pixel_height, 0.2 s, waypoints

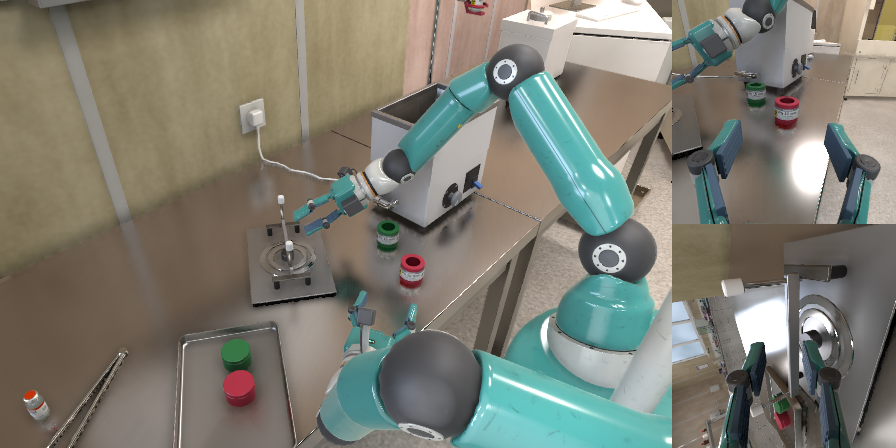R -68 625 852, -86 49 -17, 48 87 9, 36. L 88 630 609, 35 0 94, 94 0 -35, 78. Camera 710, 0 60 80, 100 0 0

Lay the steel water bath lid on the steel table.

R308189164502499488499 L386304080499500502500
